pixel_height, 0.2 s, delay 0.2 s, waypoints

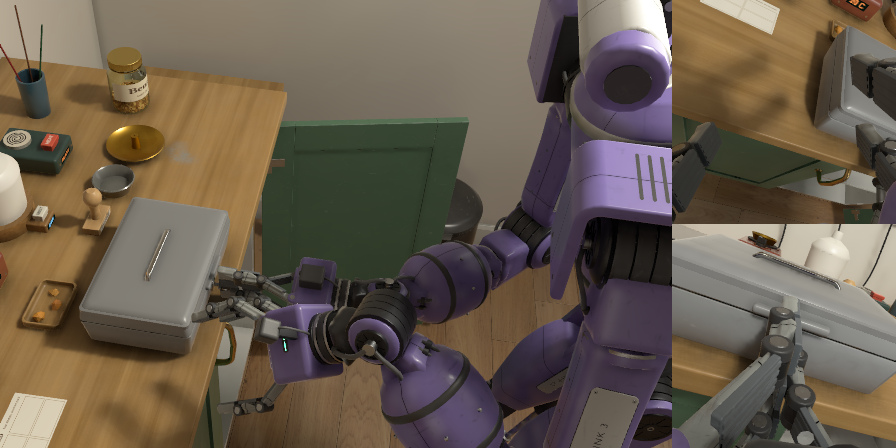R -106 951 805, -99 0 14, 14 -14 98, 0. L -94 873 602, -79 59 18, -20 -52 83, 107. Camera 1377, 5 71 70, 100 -7 0

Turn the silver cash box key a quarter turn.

R228283425534500495501 L221360504500500500499
